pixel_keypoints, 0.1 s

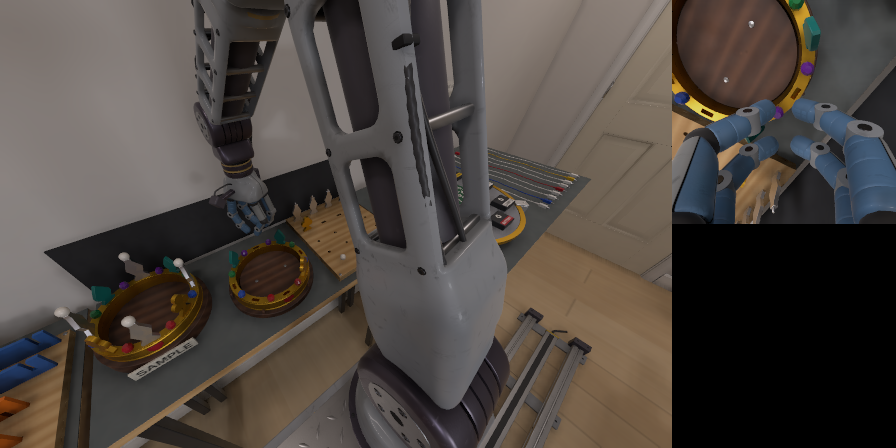R -205 3 577, 0 76 65, -94 -21 26, 13, tips 18 -14 146, 18 15 147, -18 13 146, -18 -13 146. Camera 487, 0 -76 -65

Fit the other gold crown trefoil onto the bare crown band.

R430427556444491543433484554t500500500i500501500m500501500r500499500
